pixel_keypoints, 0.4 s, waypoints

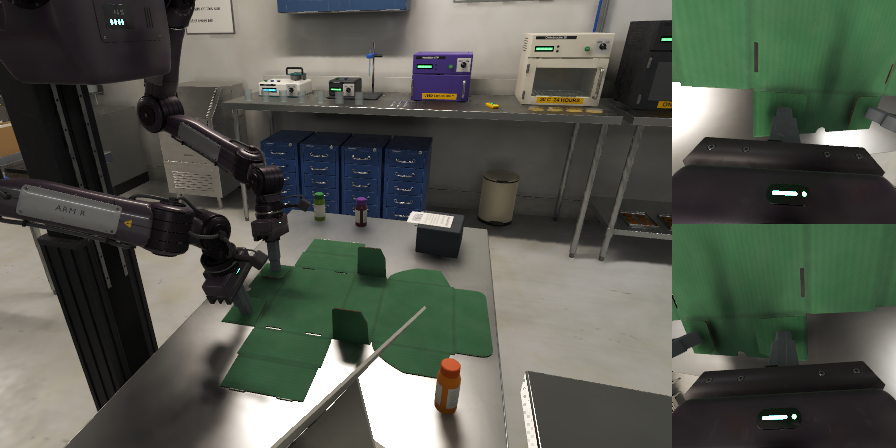R -188 173 870, 20 78 59, -23 62 -75, 0. L -147 102 1021, 8 99 15, -23 16 -96, 0. Base. Camera 544, -1 -91 -42

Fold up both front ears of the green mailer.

R388556499411613499407625498 L434484496436560497440557497 B500500500
